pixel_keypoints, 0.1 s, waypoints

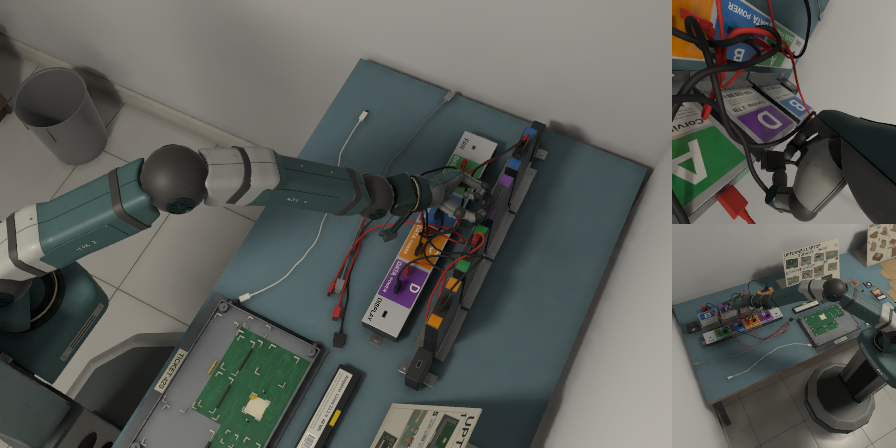R 281 -27 1398, 89 45 3, 35 -72 60, 7, tips 16 30 107, 18 61 108, 6 44 68. Base. Camera 1431, -7 -44 -89

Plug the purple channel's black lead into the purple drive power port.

R594432502650483503653470500t501502499i500498499m500500499 B499500500
